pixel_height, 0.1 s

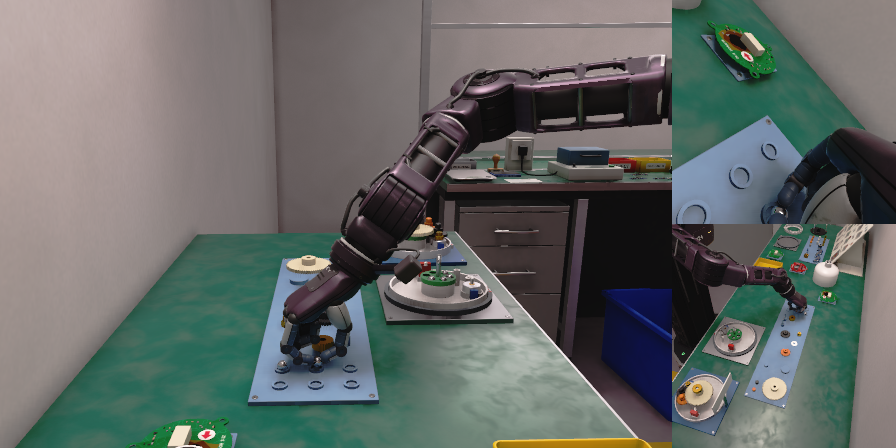R -27 319 593, 0 100 0, -97 0 -24, 2, tips 15 27 91, 15 47 92, 5 37 55, -8 34 50, -18 34 45. Base. Camera 332, 0 24 97, 100 1 0

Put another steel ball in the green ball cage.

R317337044500497501498t500505498i501495497m500501500r500500500l500500500 B500500500
